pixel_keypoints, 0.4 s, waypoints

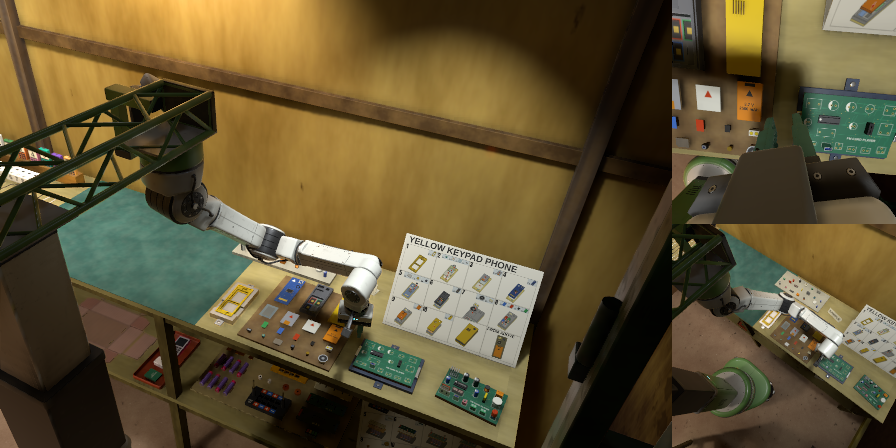R 52 315 1578, -3 67 74, 99 13 -7, 24. Base. Camera 2084, 7 -82 -57

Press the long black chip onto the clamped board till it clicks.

R491574572480614557494612565 B500500500
